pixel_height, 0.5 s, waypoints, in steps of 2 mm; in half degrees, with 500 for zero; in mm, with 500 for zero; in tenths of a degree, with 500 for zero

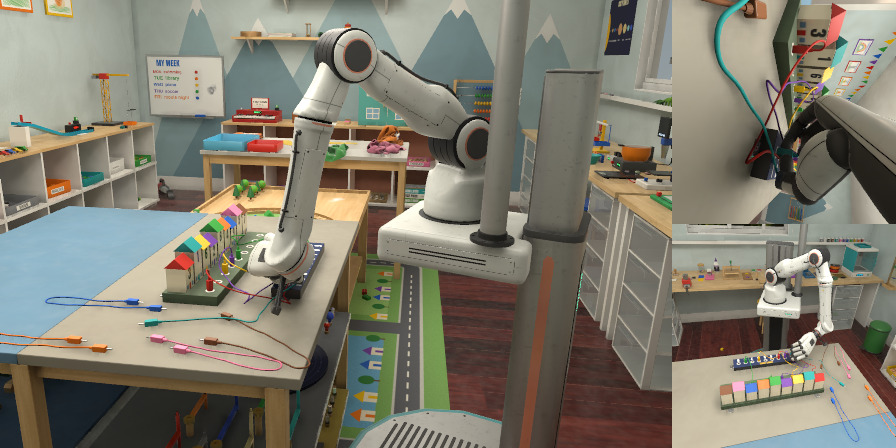R -114 541 1353, 38 56 73, -86 -7 50, 0, tips 20 54 152, 27 81 157, 9 62 93, -14 60 82, -31 57 75. Base. Camera 1338, 0 28 96, 100 -2 0

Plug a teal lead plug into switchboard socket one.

R284269412500500499515t507485503i498509499m499500511r500497512l501498510 B500500500
